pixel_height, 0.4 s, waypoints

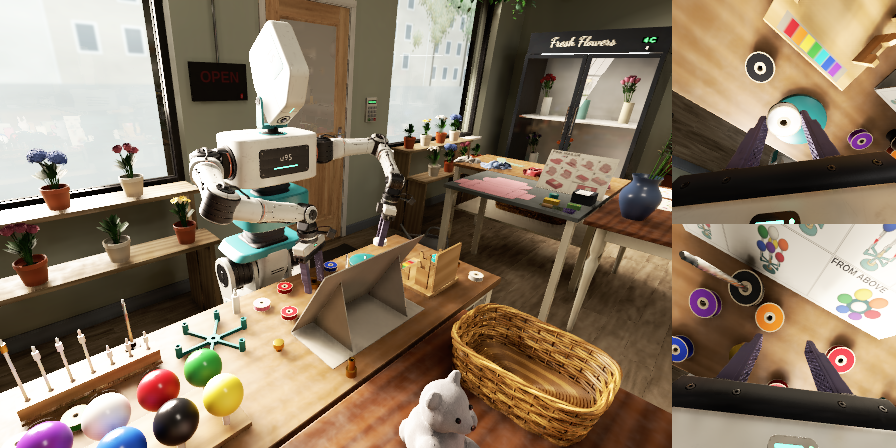R -51 666 1068, 13 99 0, -46 6 -89, 71. L 205 636 1374, -15 99 1, -2 0 -100, 55. Base. Camera 733, 1 38 92, 100 -3 0

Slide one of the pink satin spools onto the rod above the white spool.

R272288066522530536500 L369235167500549501492 B500500500
